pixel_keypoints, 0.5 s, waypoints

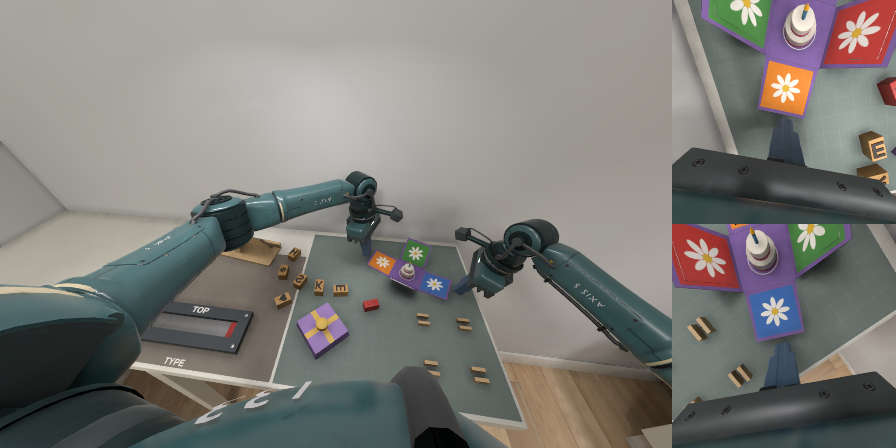R 308 161 556, -21 65 73, 52 -56 65, 0. L 89 78 649, 15 80 58, -52 56 -64, 0. Base. Camera 1333, 0 -76 -65

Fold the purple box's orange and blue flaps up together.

R654560513618603507621591515 L526493509527546509530540509
